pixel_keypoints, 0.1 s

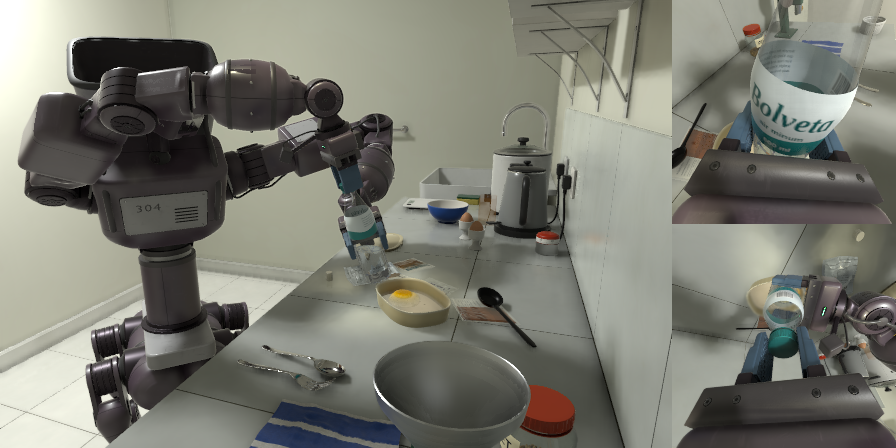R 26 -83 934, 30 88 37, -31 -28 91, 32. L 66 43 977, 11 51 -85, -95 30 6, 60. Camera 449, -2 -97 -26

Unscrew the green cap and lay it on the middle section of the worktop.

R494352501517439505507434495 L522487500513536500546520500
